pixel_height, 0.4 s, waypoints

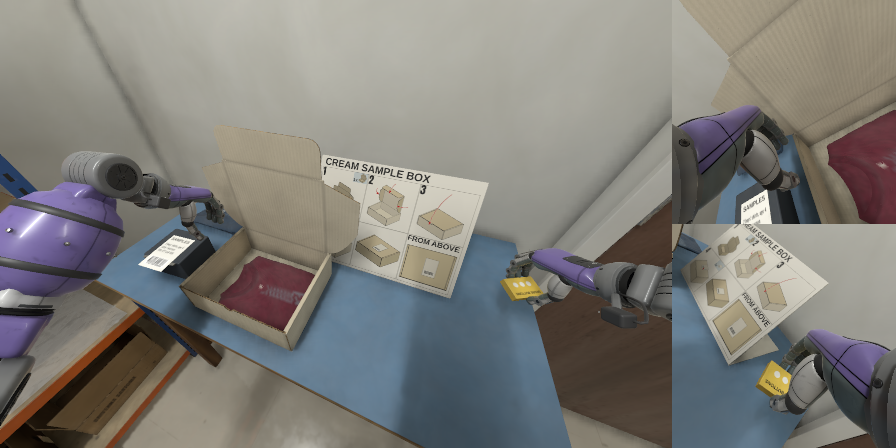R 397 412 274, -3 98 17, -18 -17 97, 39, tips 14 18 124, 21 72 125, 4 72 126, -13 72 122. L -309 362 408, 1 100 1, -30 2 -95, 47, tips 15 -16 125, 21 -77 126, 4 -77 125, -12 -78 122. Base. Head -6 41. Camera 532, 0 66 76, 100 0 0

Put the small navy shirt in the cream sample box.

R522285120500500500486t501518497i499491499m500494499r500497499 L208225170501500500501t500500500m500500500r500500500 B501513495 E501500
